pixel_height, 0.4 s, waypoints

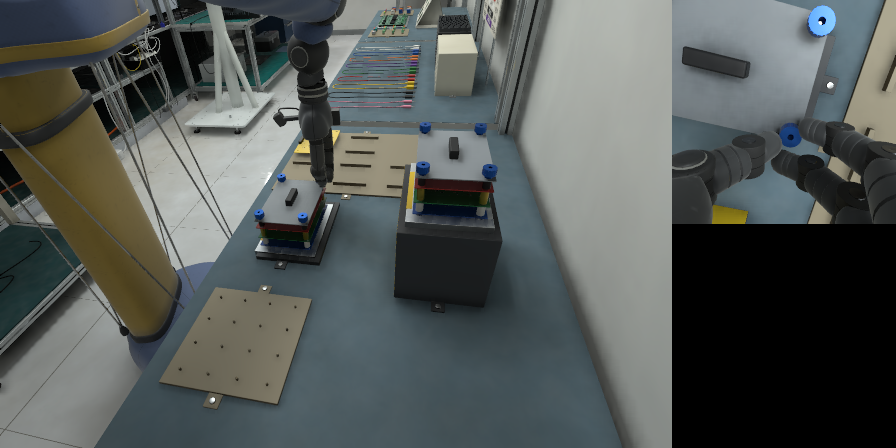R -61 433 722, 0 100 0, 4 0 100, 2, tips 0 -13 175, 15 22 178, -15 0 173. Base. Camera 538, -4 62 78, 100 7 0

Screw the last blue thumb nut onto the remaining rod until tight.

R321175104500501500523t500490501i500510500m500521504 B500500500
